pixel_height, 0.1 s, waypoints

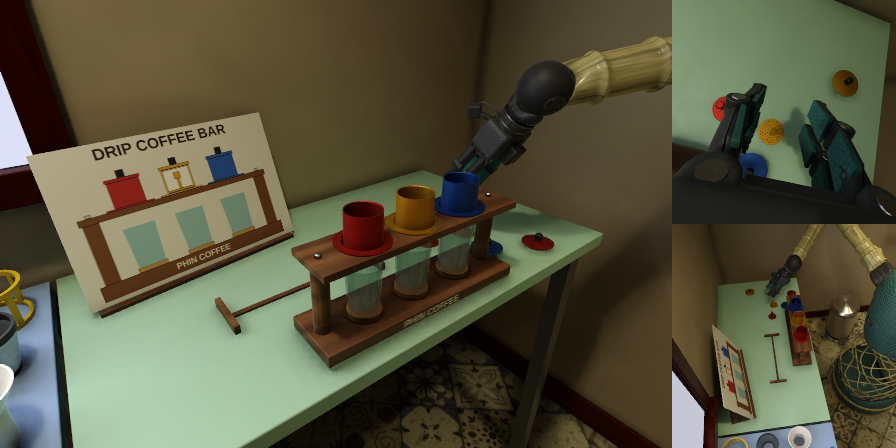R 263 301 800, -33 82 47, 82 0 57, 49. Camera 433, -2 45 89, 100 3 0

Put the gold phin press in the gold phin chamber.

R464188103501502500500
